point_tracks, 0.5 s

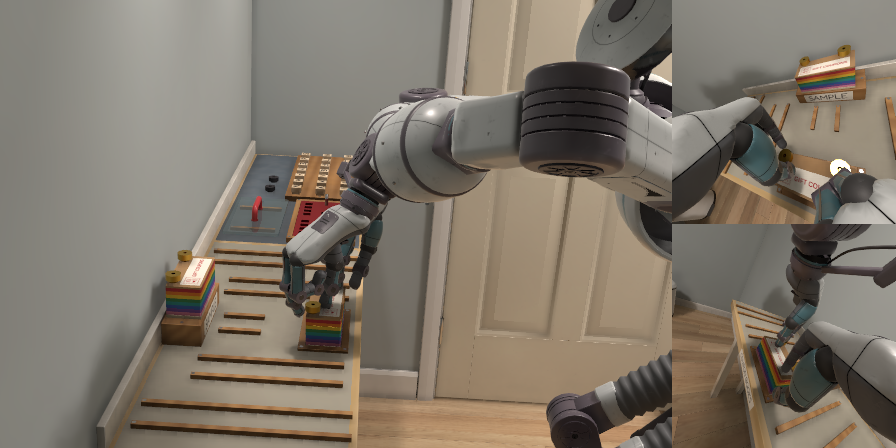R 19 98 1498, -18 98 10, -58 -2 -81, 16, tips 22 32 153, 23 84 155, 9 54 93. L -38 128 1390, -2 91 41, 82 -22 54, 15, tips 22 -33 154, 23 -83 155, 8 -54 93. Base. Camera 681, 4 -94 -35
0: (358.4, 211.8, 1.486)
1: (351.7, 277.9, 1.513)
2: (339.9, 278.6, 1.484)
3: (0.022, 0.032, 0.153)
4: (0.023, 0.084, 0.155)
5: (0.009, 0.054, 0.093)
10: (312.5, 234.5, 1.342)
11: (320.4, 298.1, 1.400)
12: (302.6, 303.8, 1.381)
13: (0.022, -0.033, 0.154)
14: (0.023, -0.083, 0.155)
15: (0.008, -0.054, 0.093)
base: (0.000, 0.000, 0.000)

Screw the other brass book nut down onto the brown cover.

0: (357.4, 214.6, 1.486)
1: (351.1, 280.5, 1.515)
2: (339.5, 281.4, 1.486)
4: (0.023, 0.082, 0.154)
10: (311.8, 235.7, 1.343)
11: (316.1, 300.7, 1.396)
12: (306.0, 304.0, 1.385)
13: (0.024, -0.062, 0.145)
14: (0.027, -0.055, 0.147)
15: (0.008, -0.053, 0.089)
